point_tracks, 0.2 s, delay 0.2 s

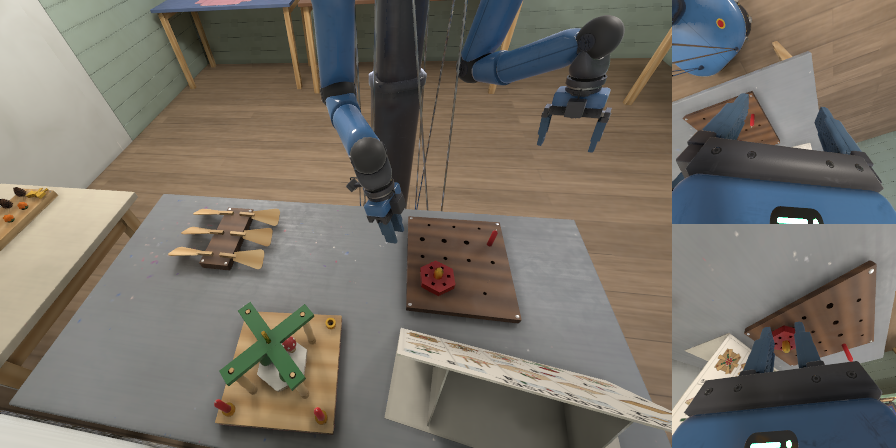R 146 22 778, 35 73 58, 52 -67 53, 31. L 559 -199 757, 17 76 62, 77 29 -57, 94. Base. Camera 721, -8 -65 -76
0: (380.4, 193.7, 0.708)
1: (389.1, 238.7, 0.764)
2: (397.5, 224.8, 0.791)
10: (581.0, 90.4, 0.683)
11: (594.3, 144.7, 0.725)
12: (538.4, 137.9, 0.790)
base: (0.000, 0.000, 0.000)

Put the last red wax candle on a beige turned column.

0: (423.7, 189.7, 0.718)
1: (430.2, 234.0, 0.775)
2: (436.5, 220.0, 0.802)
10: (581.1, 90.5, 0.682)
11: (594.3, 144.8, 0.725)
12: (538.5, 138.0, 0.790)
